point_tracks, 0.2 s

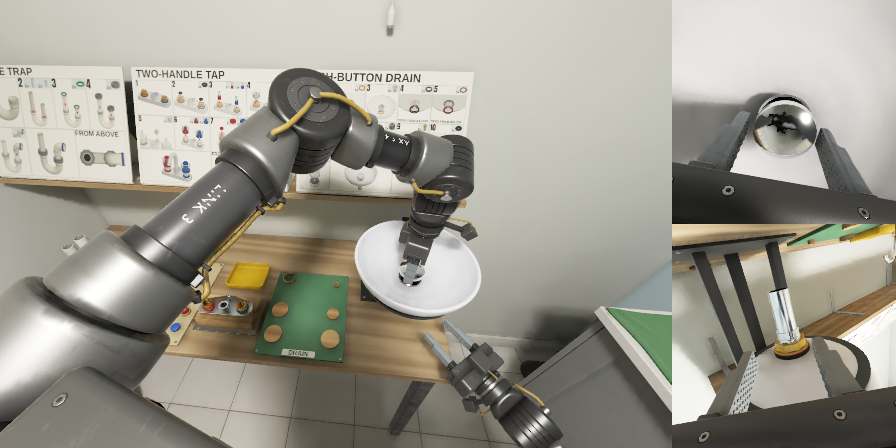R 246 256 593, -51 -55 66, -86 33 -39, 56. L 185 105 600, 0 77 63, -46 56 -69, 67. Base. Head 21 40. Camera 1469, 0 -77 -64
0: (483.9, 379.2, 0.513)
1: (449.0, 323.0, 0.608)
2: (426.8, 338.8, 0.578)
10: (423.2, 228.7, 0.524)
11: (407.1, 279.6, 0.570)
12: (416.2, 254.9, 0.630)
base: (0.000, 0.000, 0.000)
head: (0.370, 0.691)

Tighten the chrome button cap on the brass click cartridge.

0: (484.0, 379.3, 0.513)
1: (449.0, 323.1, 0.608)
2: (426.9, 338.8, 0.578)
10: (423.0, 229.0, 0.524)
11: (416.9, 281.6, 0.566)
12: (407.3, 253.7, 0.633)
head: (0.369, 0.691)
